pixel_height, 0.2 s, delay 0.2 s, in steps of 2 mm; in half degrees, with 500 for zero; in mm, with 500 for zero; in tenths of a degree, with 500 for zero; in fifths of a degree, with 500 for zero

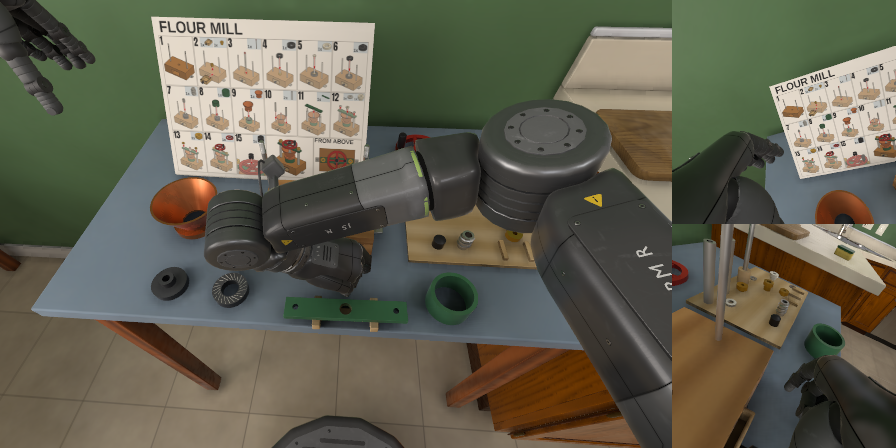R 1 464 270, 3 96 27, 100 -1 -7, 50, tips 15 2 124, 15 92 125, 6 44 74, -10 41 65, -21 39 59. L -327 192 377, 26 96 5, 20 0 -98, 96, tips 15 12 123, 21 -106 124, 4 -106 125, -13 -107 122, -28 -104 102. Base. Head 4 45. Camera 1293, 0 79 62, 100 1 0

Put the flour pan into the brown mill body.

R338261414500500500499t500500500i500500500m500500500r500500500l500500500 L067077550 B500500500
